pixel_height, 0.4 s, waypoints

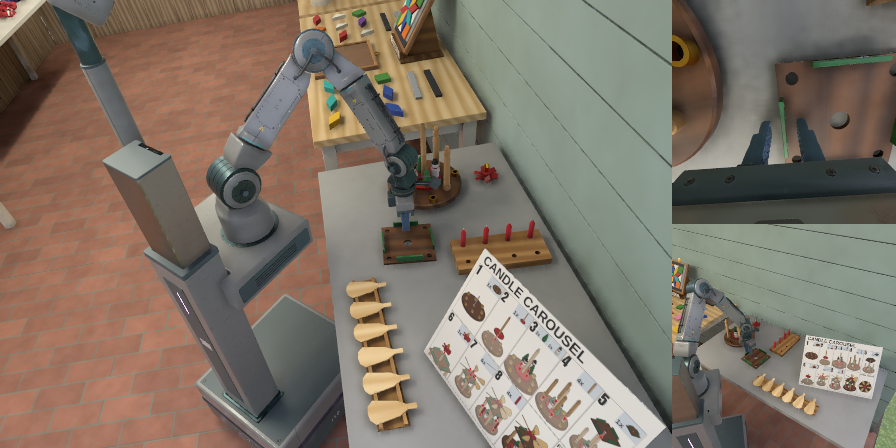R 63 1005 1068, 0 100 0, -2 0 -100, 30. Base. Camera 1027, -10 67 73, 99 14 0

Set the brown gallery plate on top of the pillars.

R404221023500500500476 B500500500
